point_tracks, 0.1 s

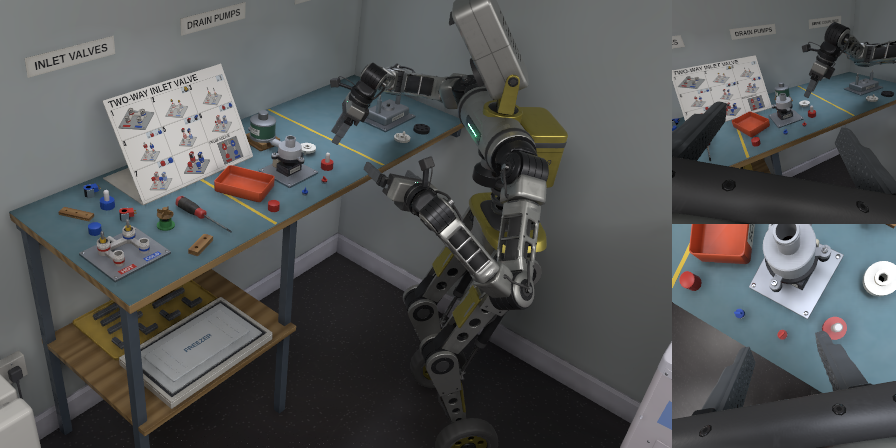R 1 -263 2148, -51 74 45, -2 -53 85, 62. L 125 -121 1699, -43 -48 76, 83 12 54, 110. Base. Camera 1154, 8 -82 -57
0: (356.5, 100.8, 2.094)
1: (335.5, 139.8, 2.113)
2: (335.0, 128.0, 2.182)
10: (414.9, 194.5, 1.607)
11: (410.3, 175.4, 1.734)
12: (366.1, 166.5, 1.664)
base: (0.000, 0.000, 0.000)

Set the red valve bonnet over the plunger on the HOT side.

0: (355.3, 101.3, 2.098)
1: (334.9, 140.5, 2.118)
2: (334.7, 128.8, 2.188)
